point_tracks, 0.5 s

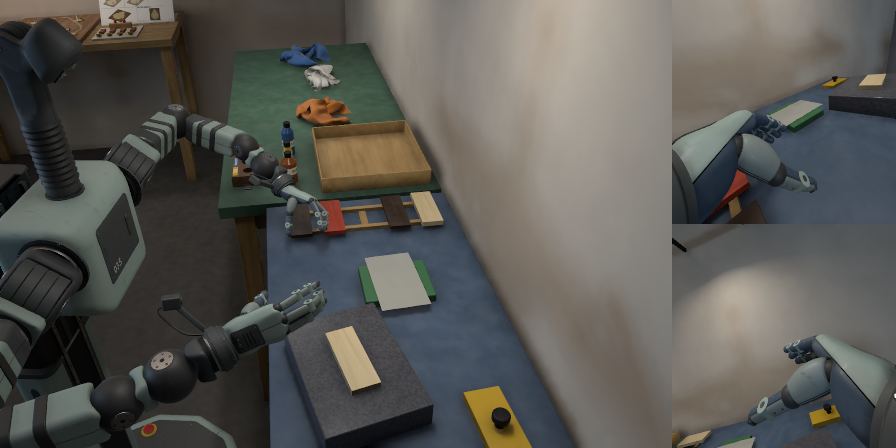R -71 102 842, 42 -41 81, 83 -18 -53, 81, tips 13 -10 103, 18 89 104, 3 90 105, -11 90 102. L -75 11 1385, 9 99 -13, -95 13 27, 73, tips 13 3 105, 18 -82 106, 3 -82 105, -10 -82 102. Base. Camera 874, -3 -82 -57
0: (243.0, 337.9, 0.745)
1: (261.9, 295.2, 0.868)
2: (315.0, 287.6, 0.815)
3: (0.013, -0.010, 0.103)
4: (0.018, 0.089, 0.104)
5: (0.003, 0.090, 0.105)
6: (-0.011, 0.090, 0.102)
10: (300.1, 179.8, 1.401)
11: (286.7, 229.9, 1.398)
12: (322.2, 225.2, 1.373)
13: (0.013, 0.003, 0.105)
14: (0.018, -0.082, 0.106)
15: (0.003, -0.082, 0.105)
16: (-0.010, -0.082, 0.102)
base: (0.000, 0.000, 0.000)

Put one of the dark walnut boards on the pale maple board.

0: (243.3, 338.0, 0.745)
1: (262.2, 295.2, 0.869)
2: (315.3, 287.6, 0.816)
10: (293.9, 165.7, 1.502)
11: (280.4, 212.1, 1.501)
12: (313.1, 208.1, 1.473)
